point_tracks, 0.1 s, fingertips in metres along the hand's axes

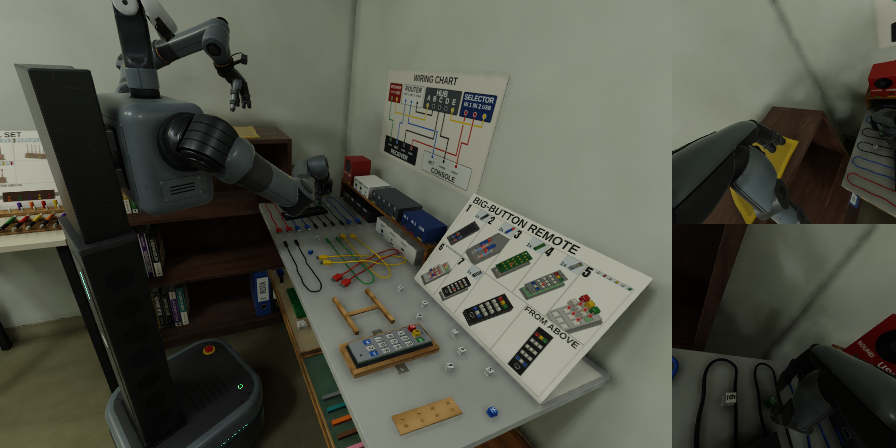R -67 -113 1405, -6 86 51, 27 -48 84, 9, tips 16 29 124, 25 64 125, 6 44 75, -13 40 67. L -351 -430 1153, -6 90 44, -15 43 -89, 96, tips 17 13 122, 29 -106 123, 6 -107 125, -18 -107 121. Camera 555, 6 -90 -44
0: (321.0, 172.0, 1.344)
1: (319.0, 198.8, 1.393)
2: (321.0, 196.2, 1.417)
3 thumb: (0.016, 0.029, 0.124)
4 index: (0.025, 0.064, 0.125)
5 middle: (0.006, 0.044, 0.075)
6 ring: (-0.013, 0.040, 0.067)
10: (236.3, 68.5, 1.100)
11: (231.8, 106.7, 1.101)
12: (245.2, 103.6, 1.205)
13 thumb: (0.017, 0.013, 0.122)
14 index: (0.029, -0.106, 0.123)
15 middle: (0.006, -0.107, 0.125)
16 ring: (-0.018, -0.107, 0.121)

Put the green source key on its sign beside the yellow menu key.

0: (320.5, 175.1, 1.352)
1: (318.7, 201.5, 1.402)
2: (320.4, 199.1, 1.423)
3 thumb: (0.017, 0.033, 0.124)
4 index: (0.025, 0.060, 0.125)
10: (236.2, 68.5, 1.100)
11: (231.7, 106.6, 1.101)
12: (245.1, 103.6, 1.205)
